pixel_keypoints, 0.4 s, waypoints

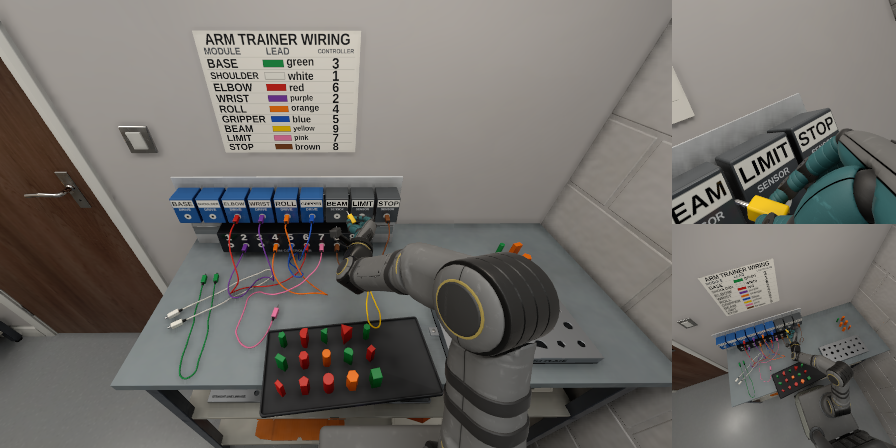R 47 -10 738, -42 -32 85, 86 -44 26, 2, tips 13 29 104, 13 50 105, 6 38 53. Base. Camera 667, 0 -77 -63

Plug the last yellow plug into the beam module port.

R527513499511497518515496513t500505499i501494498m500500501 B500500500
